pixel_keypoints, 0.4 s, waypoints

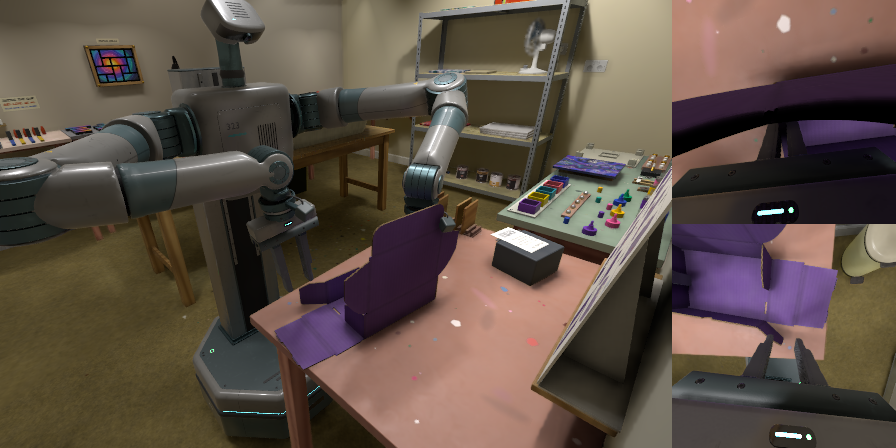R -82 120 736, 15 85 51, -81 39 -43, 40. L 191 141 839, 3 89 45, -82 28 -50, 10. Base. Camera 524, -3 -89 -45

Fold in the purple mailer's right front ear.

R443522560466578555443596557 L579531507572595510577591504 B500500500
